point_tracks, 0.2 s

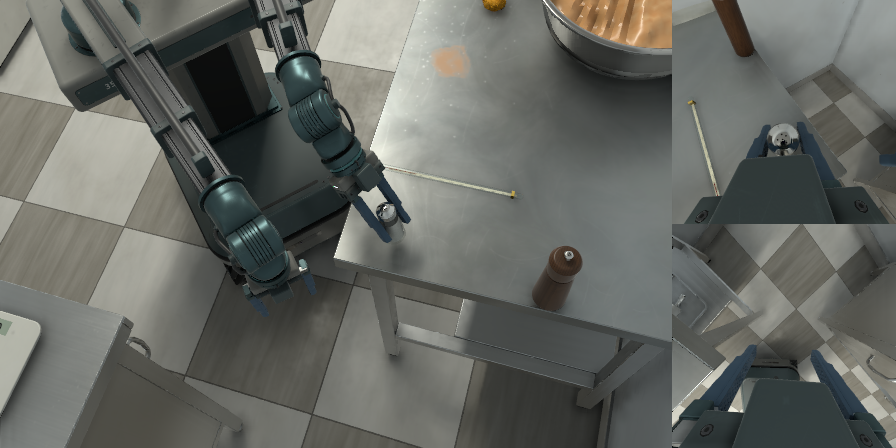R -85 132 1164, 12 43 89, -91 42 -7, 80. L 101 4 1134, 55 72 42, -70 68 -23, 37. Camera 1093, -12 -43 -90
0: (272.3, 273.4, 1.056)
1: (312.6, 286.3, 1.167)
2: (260.6, 310.5, 1.160)
10: (355.9, 172.6, 1.083)
11: (382.5, 236.6, 1.127)
12: (405.2, 213.9, 1.140)

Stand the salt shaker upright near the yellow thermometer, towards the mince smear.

0: (272.4, 273.5, 1.056)
1: (312.6, 286.3, 1.167)
2: (260.6, 310.5, 1.160)
10: (369.1, 163.1, 1.087)
11: (397.1, 225.3, 1.132)
12: (415.8, 206.5, 1.143)
